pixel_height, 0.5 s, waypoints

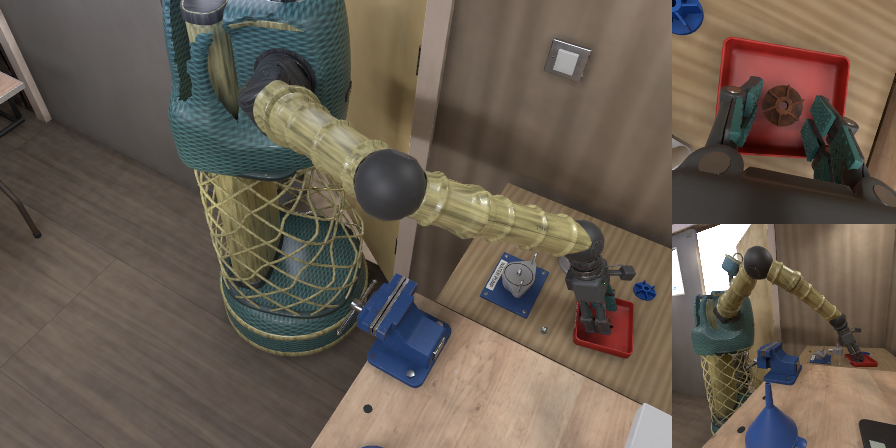R 585 1164 704, 41 89 -21, -47 1 -88, 56. Base. Camera 1199, 0 77 64, 100 0 0

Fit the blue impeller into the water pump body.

R609302079507509504500 B500500500
